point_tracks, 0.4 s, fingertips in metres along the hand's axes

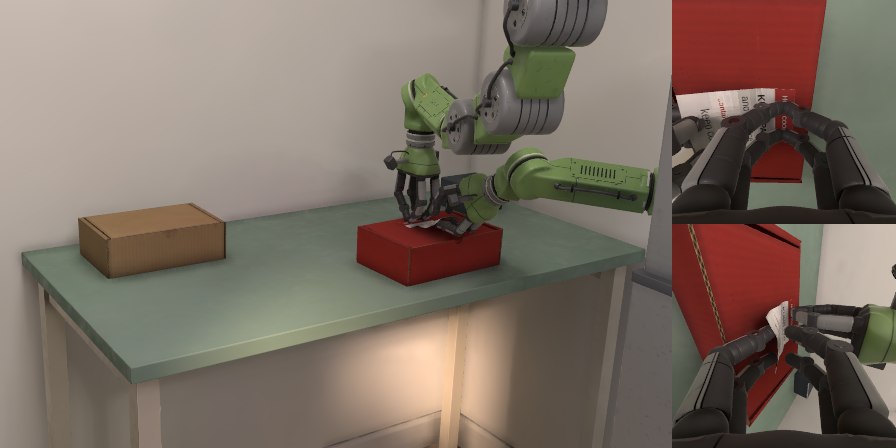R 222 -19 1834, -51 28 81, -27 -95 16, 9, tips 18 -16 147, 18 9 146, -18 8 146, -18 -16 148. L 168 -19 1907, -4 95 30, -58 -26 77, 0, tips 19 5 146, 18 -5 146, -18 -6 146, -18 4 146. Base. Camera 634, 3 -95 -30
0: (482.3, 195.3, 1.737)
1: (446.4, 220.3, 1.832)
2: (442.2, 206.8, 1.836)
3 thumb: (0.018, -0.016, 0.147)
4 index: (0.018, 0.009, 0.146)
5 middle: (-0.018, 0.008, 0.146)
6 ring: (-0.018, -0.016, 0.148)
10: (418.2, 158.6, 1.871)
11: (411.5, 212.8, 1.915)
12: (417.7, 215.2, 1.899)
13 thumb: (0.019, 0.005, 0.146)
14 index: (0.018, -0.005, 0.146)
15 middle: (-0.018, -0.006, 0.146)
16 ring: (-0.018, 0.004, 0.146)
base: (0.000, 0.000, 0.000)

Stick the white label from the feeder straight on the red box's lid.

0: (484.7, 195.7, 1.731)
1: (448.5, 220.3, 1.827)
2: (444.6, 207.9, 1.831)
3 thumb: (0.018, -0.014, 0.145)
4 index: (0.018, 0.008, 0.146)
5 middle: (-0.018, 0.009, 0.146)
6 ring: (-0.018, -0.013, 0.147)
10: (417.9, 161.8, 1.872)
11: (411.6, 216.1, 1.915)
12: (417.7, 218.5, 1.899)
13 thumb: (0.019, -0.012, 0.138)
14 index: (0.018, 0.020, 0.132)
15 middle: (-0.018, 0.018, 0.133)
16 ring: (-0.018, -0.020, 0.133)
